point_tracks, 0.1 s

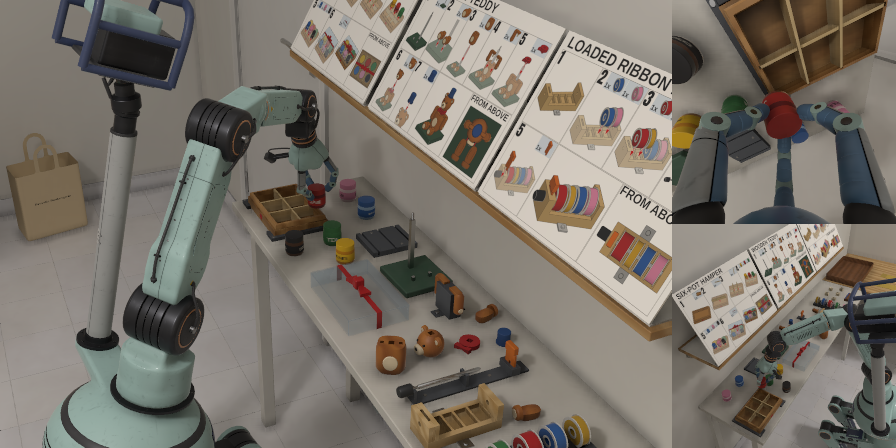R -49 -87 2121, 16 71 69, 46 -67 59, 37, tips 0 -27 147, 22 12 146, -23 14 147. Base. Camera 1065, 0 -87 -48
0: (306.0, 149.2, 2.039)
1: (309.3, 194.7, 2.105)
2: (320.3, 179.6, 2.138)
3: (0.000, -0.027, 0.147)
4: (0.022, 0.012, 0.146)
5: (-0.023, 0.014, 0.147)
base: (0.000, 0.000, 0.000)

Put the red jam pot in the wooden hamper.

0: (296.8, 143.3, 2.080)
1: (300.9, 186.2, 2.151)
2: (307.8, 175.1, 2.177)
3: (0.000, -0.014, 0.142)
4: (0.005, 0.004, 0.138)
5: (-0.006, 0.003, 0.139)
